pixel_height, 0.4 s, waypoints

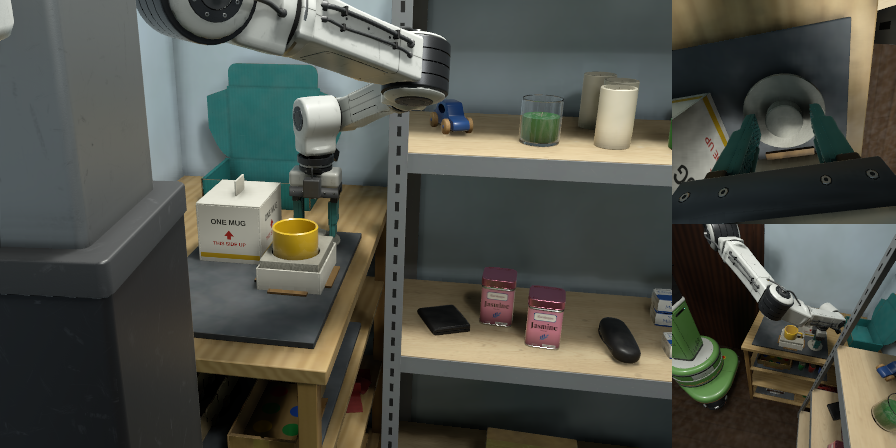R -39 505 1321, 0 100 0, 99 0 -17, 56. Base. Camera 552, 0 35 94, 100 0 0

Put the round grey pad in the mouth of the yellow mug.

R316231042501500500500 B500500500
